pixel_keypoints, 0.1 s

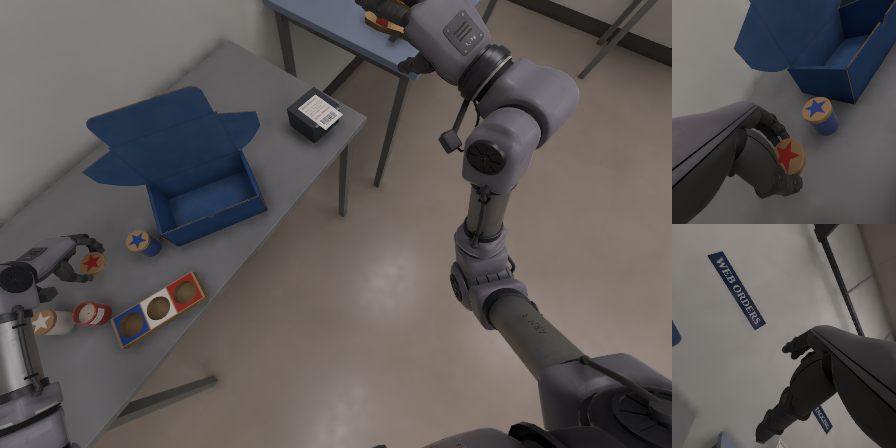R 74 -273 413, -46 -52 72, -56 -46 -69, 96, tips 15 -12 123, 26 105 124, 5 106 125, -16 106 122, -40 102 103. L -578 92 683, 0 36 93, 2 93 -36, 50, tips 15 -14 124, 23 -79 125, 5 -79 125, -12 -43 56, -28 -40 51. Base. Camera 758, 0 -36 -93

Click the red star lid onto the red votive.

R611220500566263500529153500 L208534499252574504260539496t501489499i500504500m500506499r500500500l500500501 B461494485
